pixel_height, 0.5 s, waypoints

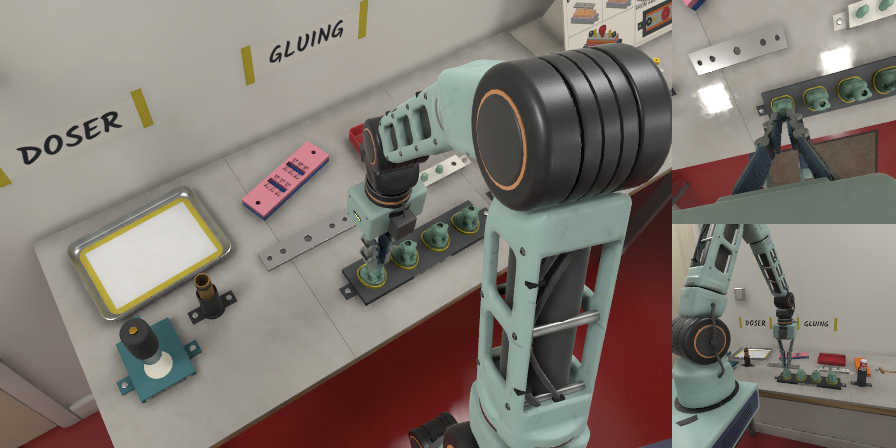R 78 819 462, -1 100 0, 85 1 53, 11. Base. Camera 906, 1 84 54, 100 -1 0

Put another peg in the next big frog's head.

R376254086500500500513 B500500500
